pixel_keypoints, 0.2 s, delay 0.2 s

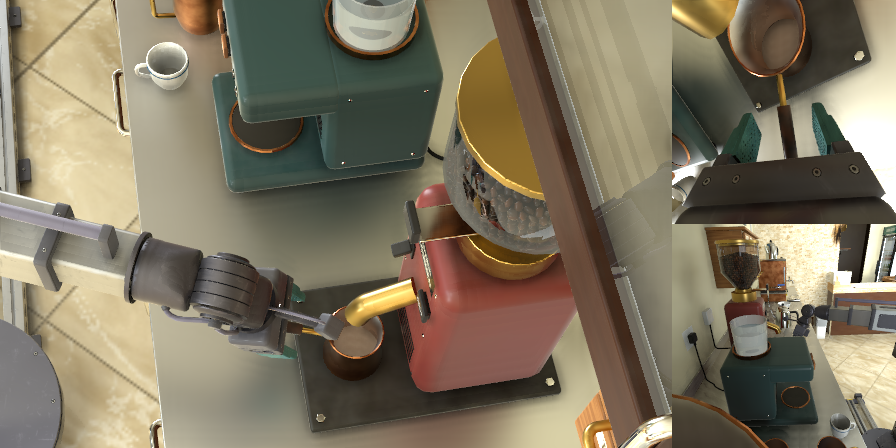R -66 127 1429, 33 29 90, -13 96 -27, 64. Camera 1430, 4 -45 -89

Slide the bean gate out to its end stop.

R410590468
